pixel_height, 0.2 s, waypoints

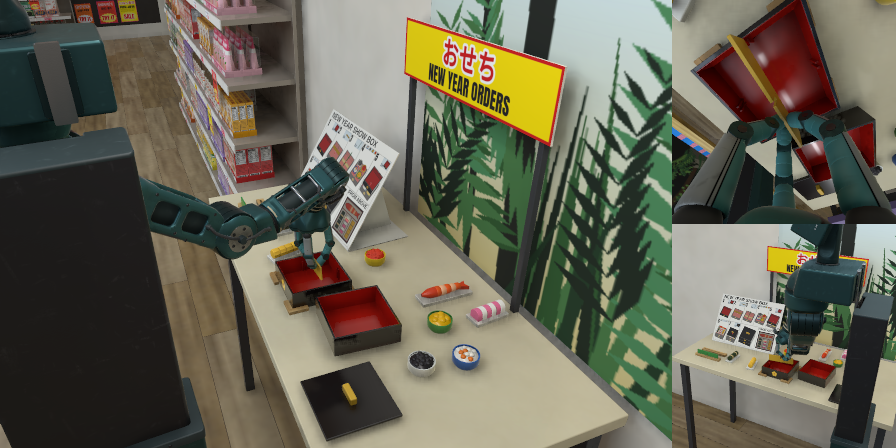R -64 717 1086, 5 100 -6, 79 -7 -61, 1, tips 0 -6 153, 11 6 153, -6 4 152. Base. Camera 810, -1 49 87, 100 2 0

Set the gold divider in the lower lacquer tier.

R313262087500500500499t500512494i485491491m513493492 B500500500
